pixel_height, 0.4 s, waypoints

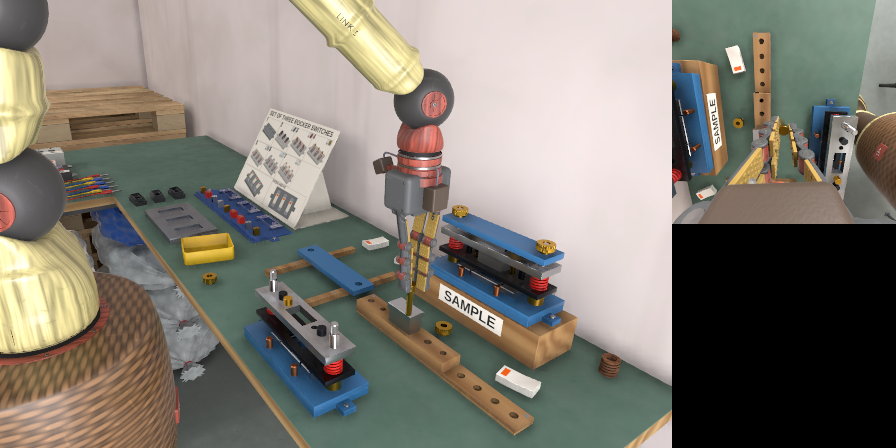R 127 386 713, 2 100 0, -79 1 -61, 14. Base. Camera 570, 1 38 92, 100 -2 0

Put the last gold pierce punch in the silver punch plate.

R318273196500484501486 B500500500
